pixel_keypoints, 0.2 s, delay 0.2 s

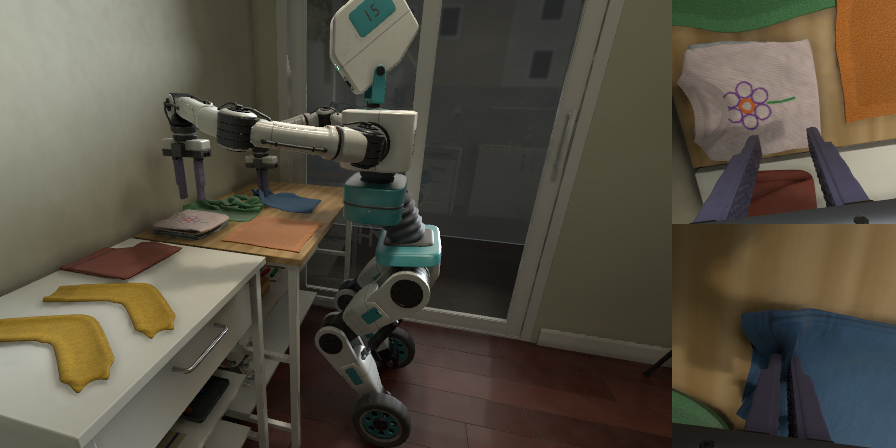R -316 -130 1456, 0 94 34, 97 8 -23, 8. L -435 -87 1006, -2 94 34, 97 10 -22, 50. Base. Camera 1163, 3 -94 -34

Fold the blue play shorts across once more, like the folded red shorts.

R426403492428444490430445492 L352396500 B500500500
